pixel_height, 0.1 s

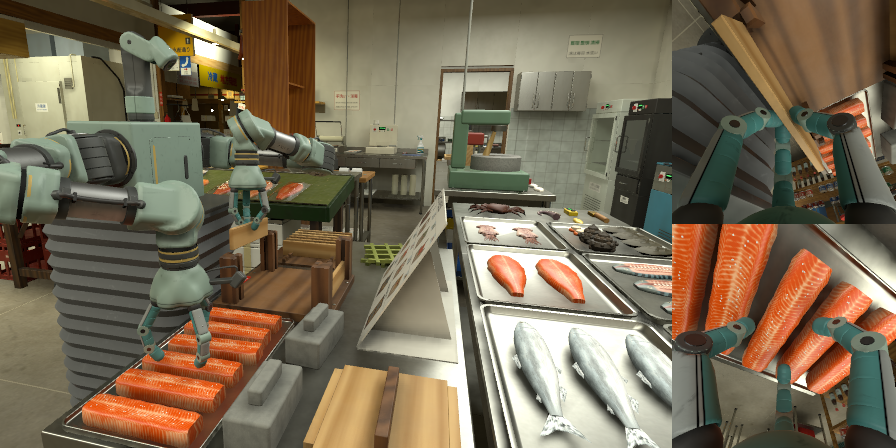R -245 368 611, 0 100 1, -24 1 -97, 70, tips 0 -44 147, 37 21 147, -37 21 147. L -218 249 995, 1 100 -9, 97 -3 -23, 4, tips 0 15 146, 6 -5 143, -6 -5 143. Base. Camera 427, 0 24 97, 100 -1 0

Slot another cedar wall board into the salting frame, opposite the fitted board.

R186348059500500500501t500500500i500500500m500500500 L248227169502500500505t500474483i493519490m506518491 B500500500
